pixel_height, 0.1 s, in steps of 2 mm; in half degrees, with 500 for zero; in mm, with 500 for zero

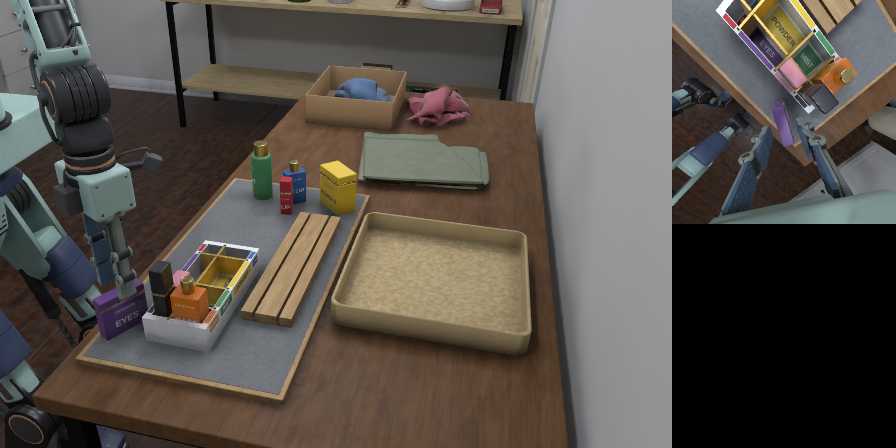R -320 532 738, 1 100 -1, 75 -1 -66, 42. Camera 1420, 1 51 86, 100 -2 0

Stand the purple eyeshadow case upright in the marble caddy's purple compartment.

R116287434
